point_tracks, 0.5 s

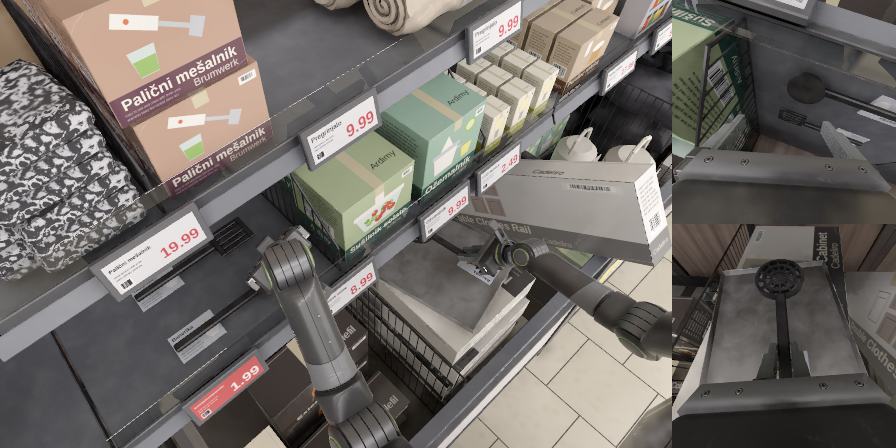R 356 82 1345, -52 5 85, 61 -67 41, 17. L -120 61 952, -22 -1 97, -66 73 -15, 109. Camera 2039, -6 -58 -81
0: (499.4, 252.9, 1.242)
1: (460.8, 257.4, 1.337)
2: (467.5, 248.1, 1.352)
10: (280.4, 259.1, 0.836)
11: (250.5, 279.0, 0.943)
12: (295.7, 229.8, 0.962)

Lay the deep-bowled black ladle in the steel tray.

0: (493.8, 249.5, 1.290)
1: (460.6, 252.1, 1.393)
2: (464.7, 247.6, 1.400)
10: (276.4, 258.1, 0.886)
11: (238.8, 281.4, 0.978)
12: (289.1, 243.4, 1.021)
